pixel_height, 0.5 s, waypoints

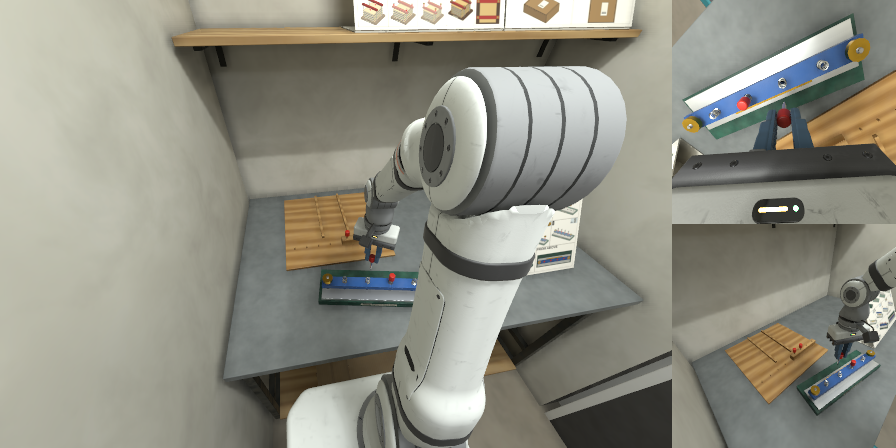R 105 539 455, 0 100 0, -93 0 36, 17. Base. Camera 692, 0 67 74, 100 0 0

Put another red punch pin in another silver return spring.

R371262146499500500492 B500500500
